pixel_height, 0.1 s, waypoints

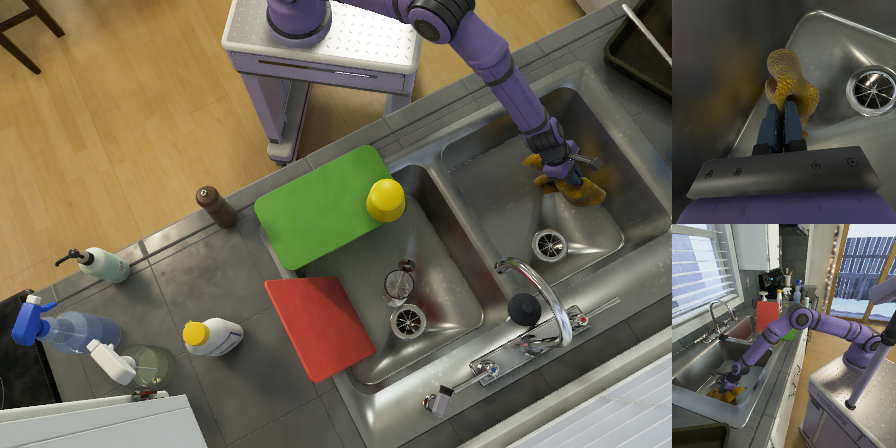R 559 1297 482, 62 72 -31, -45 -1 -89, 8. Camera 1399, -5 96 27, 100 5 0

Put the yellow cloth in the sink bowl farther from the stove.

R567183057499499499540
